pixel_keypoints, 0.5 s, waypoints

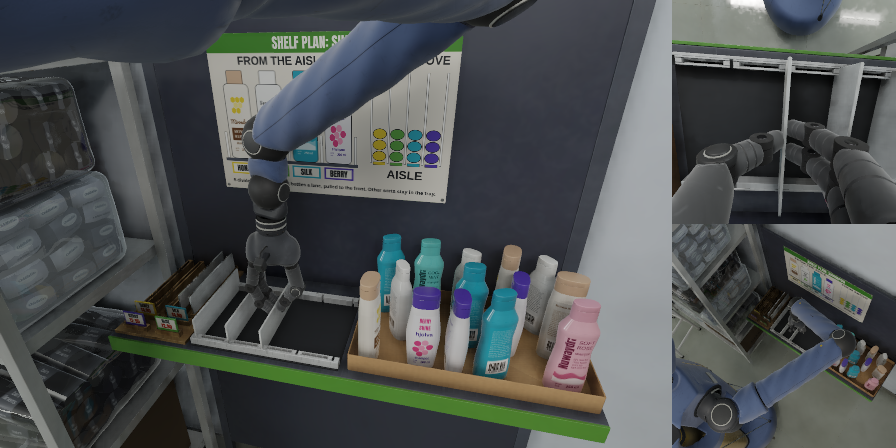R -128 169 875, -1 89 45, -97 -12 21, 0, tips 0 -10 176, 15 10 177, -15 10 177. Base. Camera 605, -2 -89 -45

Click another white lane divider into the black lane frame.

R437546503447618502435615503t500495500i500503500m500504500 B500500500
